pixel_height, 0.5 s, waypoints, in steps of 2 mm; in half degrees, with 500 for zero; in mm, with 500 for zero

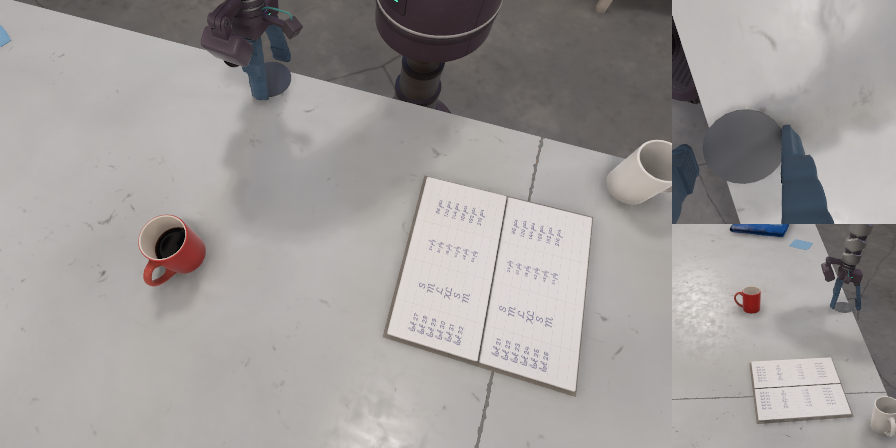R -188 681 558, -7 98 -18, -33 -19 -92, 100. Camera 1573, -4 93 35, 100 5 0

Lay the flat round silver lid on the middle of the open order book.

R261089444500500500481
